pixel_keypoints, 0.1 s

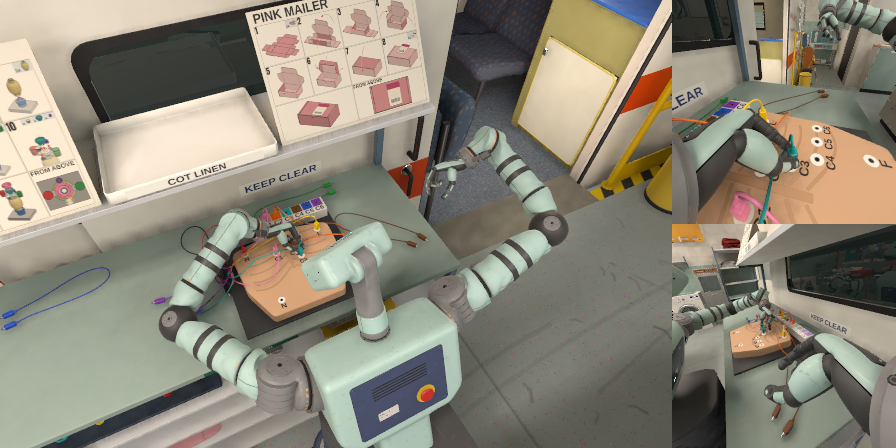R 284 -85 1241, -27 96 3, -93 -27 25, 16, tips 13 19 104, 13 59 105, 5 37 62. L -106 70 1274, 60 75 28, -53 63 -57, 2, tips 11 -27 105, 13 -46 106, 6 -38 53. Base. Camera 1096, -2 -65 -76

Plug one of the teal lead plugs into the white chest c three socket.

R611392500606456499591450501t500500500i500501500m500500500 L437489502462537503464533500t506468485i507531482m500500500 B500500500
